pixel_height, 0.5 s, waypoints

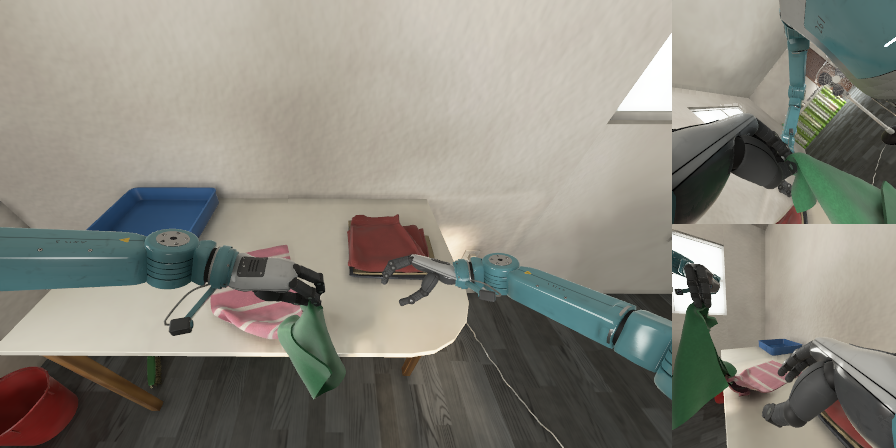R 140 513 337, -71 64 -28, -60 -36 72, 45, tips 15 17 124, 21 76 125, 4 77 125. L -45 389 236, 56 82 9, -83 56 8, 1, tips 17 -41 123, 21 -57 126, 3 -57 125. Base. Head 0 42. Camera 711, 0 67 74, 100 0 0

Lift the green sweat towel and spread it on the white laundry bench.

R373290193528461488498t500501500i500500500m500498500 L309298322500500500499t503467481i499527487m502512494
